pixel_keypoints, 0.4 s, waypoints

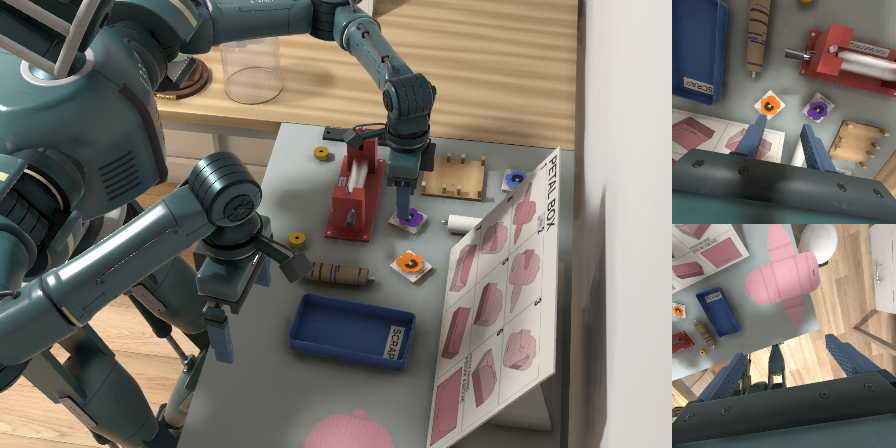R -109 107 1193, 3 69 73, -31 70 -65, 110. L 114 -40 1652, 3 73 68, 19 -68 71, 48. Base. Camera 1305, -3 -69 -73

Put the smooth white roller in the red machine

R398531500 L649377556646445549642481549 B500500500
